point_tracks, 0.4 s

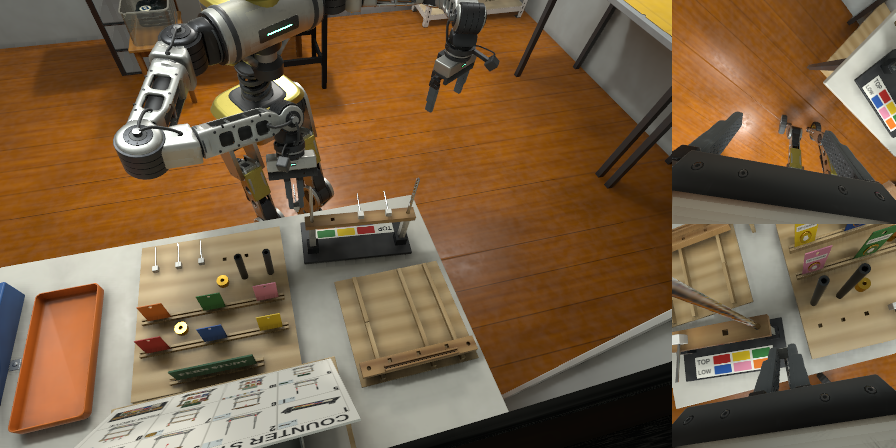R -97 -52 928, 5 86 51, -98 13 -12, 13. L 288 -337 1020, -3 56 82, -74 54 -40, 110. Base. Camera 898, 3 -56 -83
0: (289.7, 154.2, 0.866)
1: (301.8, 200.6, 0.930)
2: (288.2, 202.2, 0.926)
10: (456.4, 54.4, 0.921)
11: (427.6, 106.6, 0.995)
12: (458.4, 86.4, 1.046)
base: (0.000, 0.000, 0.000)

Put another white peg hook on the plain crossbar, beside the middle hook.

0: (323.1, 149.1, 0.836)
1: (329.7, 198.0, 0.898)
2: (321.2, 198.7, 0.896)
10: (456.4, 54.5, 0.922)
11: (427.6, 106.6, 0.995)
12: (458.4, 86.5, 1.046)
